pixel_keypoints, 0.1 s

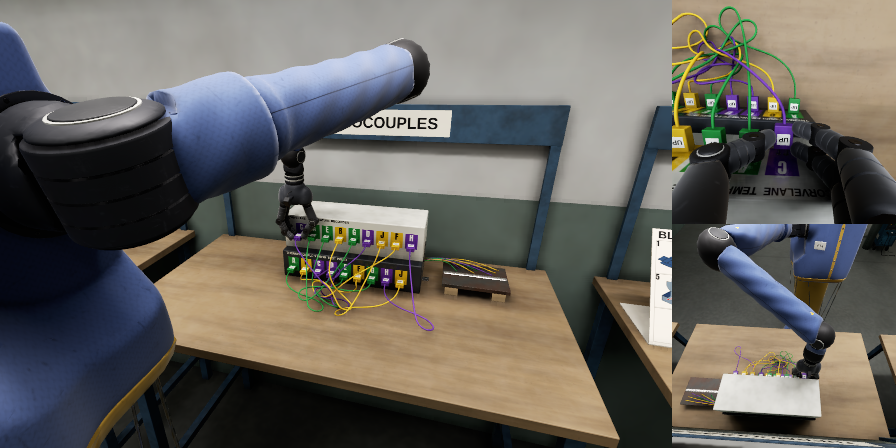R -126 30 1240, 2 90 43, -96 -11 27, 19, tips 0 -22 176, 15 19 177, -15 20 177. Base. Camera 667, -2 -92 -38

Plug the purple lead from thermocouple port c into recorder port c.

R460461504466512506459510503t500517493i500486495m500486495 B500500500
